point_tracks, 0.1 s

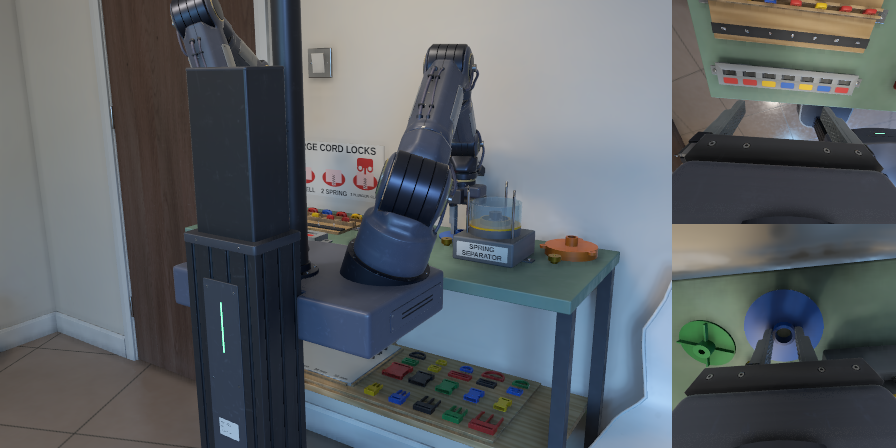R 323 16 1651, 2 97 24, 81 12 -57, 31. L -206 -168 1697, 2 97 24, 81 13 -57, 110. Base. Camera 442, -2 -97 -24
0: (461.7, 183.3, 1.622)
1: (451.4, 228.0, 1.665)
2: (469.7, 230.6, 1.636)
10: (254.9, 113.5, 1.668)
11: (275.8, 161.2, 1.660)
12: (239.3, 157.8, 1.734)
base: (0.000, 0.000, 0.000)

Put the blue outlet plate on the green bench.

0: (462.0, 183.6, 1.621)
1: (449.2, 228.0, 1.669)
2: (472.5, 231.3, 1.632)
10: (255.0, 113.5, 1.668)
11: (275.9, 161.2, 1.660)
12: (239.4, 157.7, 1.734)
